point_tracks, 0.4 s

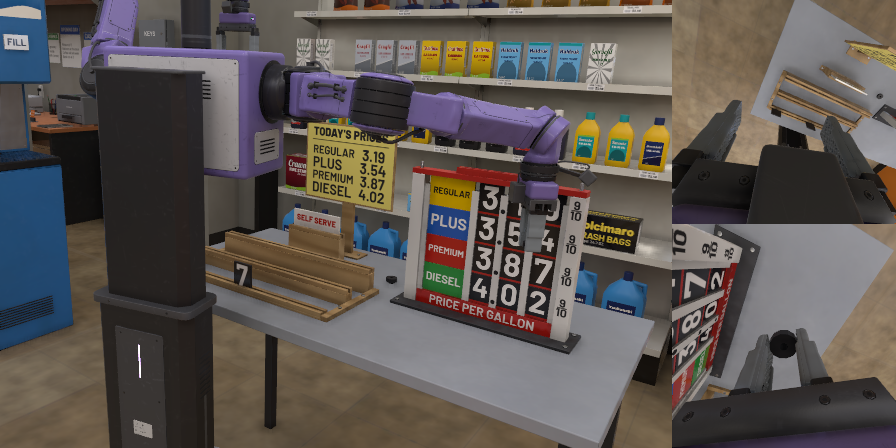R 368 35 1131, -3 96 26, -1 26 -97, 29. L -285 -482 1727, -4 96 26, 93 13 -33, 94. Base. Camera 558, 4 -96 -26
0: (536.6, 179.3, 1.100)
1: (525.2, 237.8, 1.155)
2: (533.0, 245.3, 1.108)
10: (236.6, 13.0, 1.696)
11: (254.1, 57.5, 1.708)
12: (219.5, 56.0, 1.746)
base: (0.000, 0.000, 0.000)

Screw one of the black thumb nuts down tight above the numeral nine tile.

0: (557.7, 114.8, 1.088)
1: (544.3, 177.5, 1.138)
2: (554.0, 181.5, 1.101)
10: (236.6, 13.1, 1.696)
11: (254.1, 57.6, 1.708)
12: (219.6, 56.1, 1.747)
